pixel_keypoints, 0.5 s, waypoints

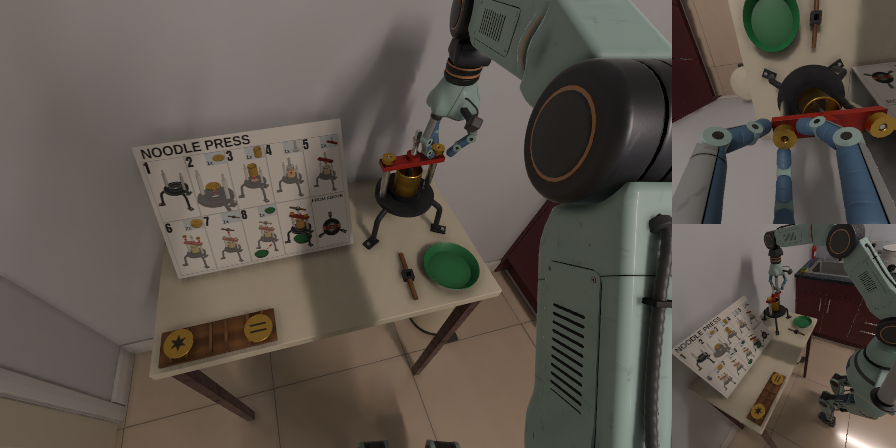R 219 -163 666, 0 62 78, -92 -30 25, 33, tips 0 -25 147, 22 12 147, -21 12 146. Base. Camera 653, 0 -62 -78

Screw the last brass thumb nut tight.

R620306493620390497584380497t500489500i509506500m491506501
